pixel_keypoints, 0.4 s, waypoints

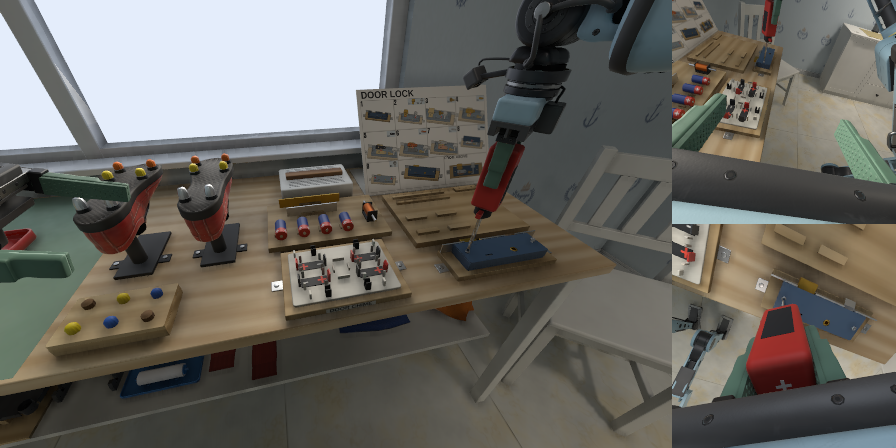R 265 -81 431, 1 81 59, 67 -45 60, 42. L -238 -2 253, 94 8 33, 23 57 -79, 110. Base. Camera 397, 0 -81 -59

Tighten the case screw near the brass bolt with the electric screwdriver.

R701283472662417483672402471 L106475499 B500500500
